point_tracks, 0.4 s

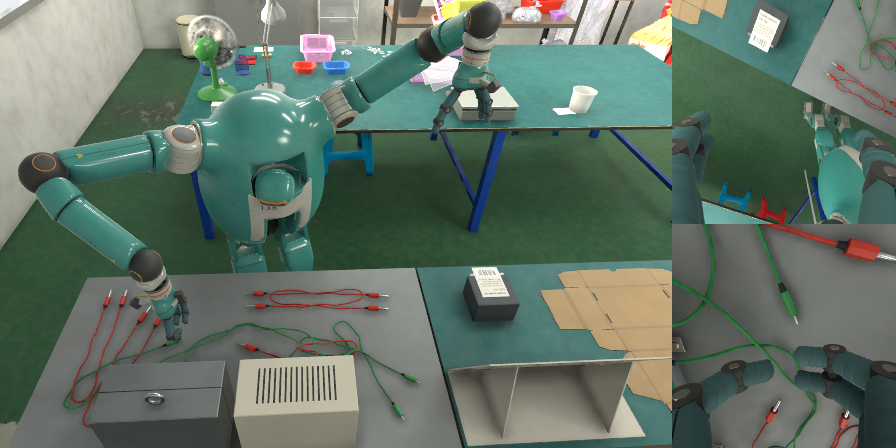R -399 269 1179, 11 75 65, -12 -64 76, 16, tips 0 -17 129, 12 16 130, -12 16 130. L 305 -250 1115, -2 76 65, -89 28 -35, 126, tips 0 75 145, 12 -74 147, -12 -74 147. Base. Camera 1052, 2 -76 -65
0: (163.2, 297.6, 1.100)
1: (179.0, 333.2, 1.165)
2: (180.9, 321.9, 1.192)
3: (0.000, -0.017, 0.129)
4: (0.012, 0.016, 0.130)
5: (-0.012, 0.016, 0.130)
10: (470.7, 72.3, 1.037)
11: (435.7, 126.4, 1.089)
12: (483.7, 114.4, 1.140)
13: (0.000, 0.075, 0.145)
14: (0.012, -0.074, 0.147)
15: (-0.012, -0.074, 0.147)
base: (0.000, 0.000, 0.000)

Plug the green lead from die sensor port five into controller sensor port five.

0: (151.9, 295.8, 1.101)
1: (170.4, 329.3, 1.171)
2: (167.4, 319.1, 1.195)
4: (0.012, 0.016, 0.131)
5: (-0.012, 0.016, 0.131)
10: (470.7, 72.1, 1.037)
11: (435.8, 126.2, 1.089)
12: (483.7, 114.3, 1.140)
